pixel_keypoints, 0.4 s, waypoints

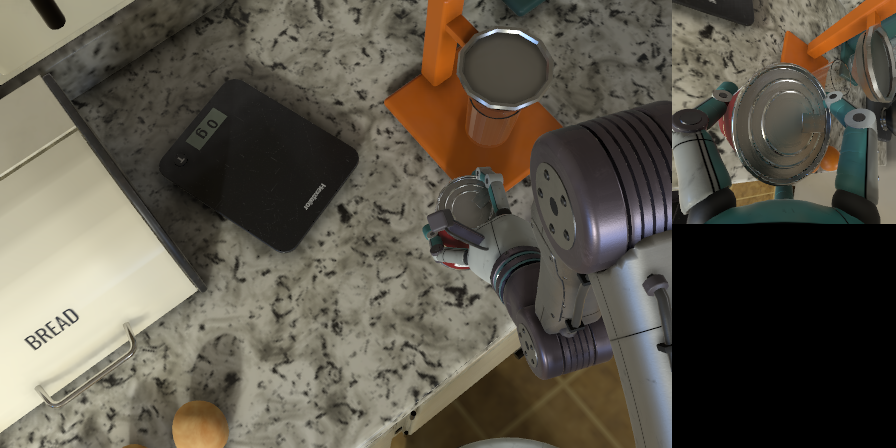R 154 -17 850, -18 -49 85, 87 -48 -9, 73, tips 0 -54 122, 31 18 122, -34 20 123. Camera 918, -5 -34 -94

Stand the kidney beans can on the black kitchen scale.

R612505514542464510598402515t499528498i490487497m522474489
